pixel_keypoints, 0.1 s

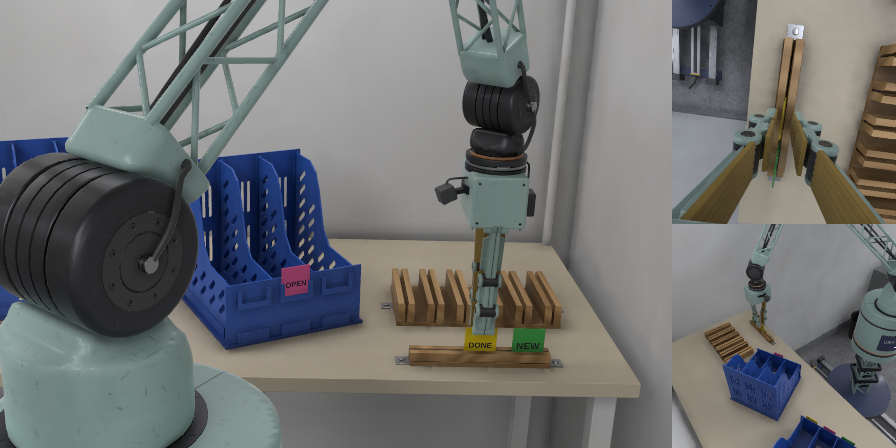R 228 143 1475, -3 95 32, -1 -33 95, 20. Base. Camera 693, 3 -94 -33

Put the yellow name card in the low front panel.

R651536501647652502643635502 B500500500
